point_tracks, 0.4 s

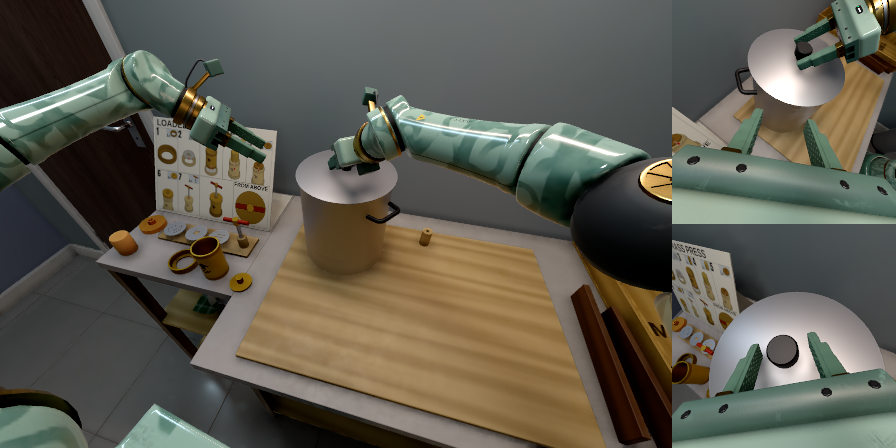R 24 -141 597, -30 0 95, 92 -27 29, 60. L -160 -155 555, 74 37 56, 21 66 -72, 54. Base. Camera 1409, 0 -73 -68
0: (368.1, 145.0, 0.483)
1: (329.1, 163.7, 0.586)
2: (361.4, 156.5, 0.609)
10: (198.1, 113.6, 0.488)
11: (257.8, 156.7, 0.528)
12: (257.5, 140.5, 0.581)
base: (0.000, 0.000, 0.000)

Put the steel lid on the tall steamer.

0: (384.1, 134.7, 0.425)
1: (337.8, 157.4, 0.528)
2: (373.1, 149.6, 0.551)
10: (198.0, 113.4, 0.487)
11: (257.7, 156.6, 0.527)
12: (257.5, 140.3, 0.581)
